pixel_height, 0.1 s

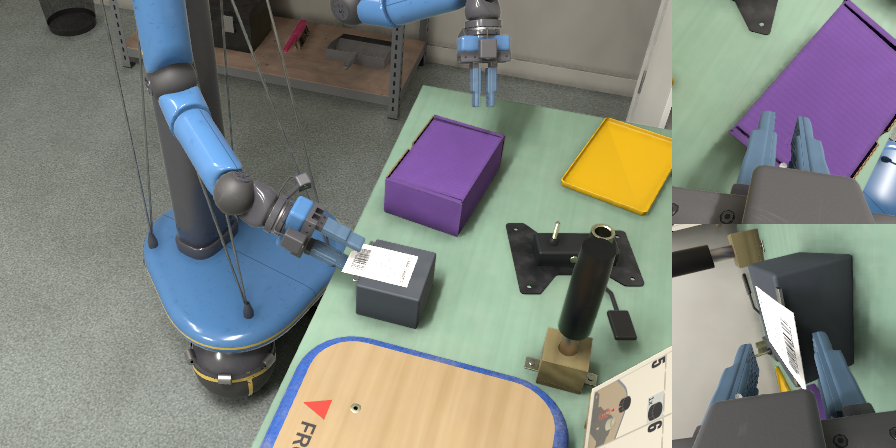R 24 963 967, 89 34 -30, -32 94 11, 47. L 286 875 1298, 2 82 -57, -100 0 -5, 17. Base. Camera 1049, 0 68 73, 100 0 0

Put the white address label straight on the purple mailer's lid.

R350252087500500500460 L482100173500500500493
